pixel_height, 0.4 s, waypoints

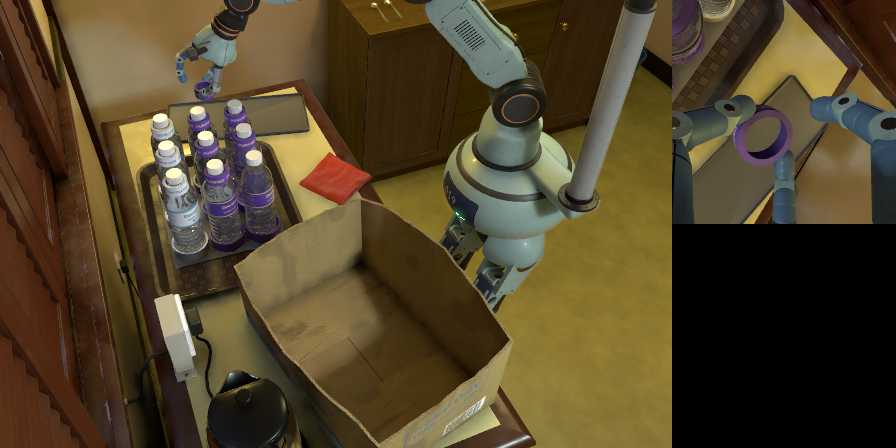R -308 806 1193, -50 86 0, -45 -26 86, 49, tips 0 -33 146, 26 15 146, -30 17 146. Base. Camera 1021, 0 73 69, 100 0 0

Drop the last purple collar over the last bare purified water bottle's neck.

R211081293500480502498t500502500i500500500m502498499 B500500500
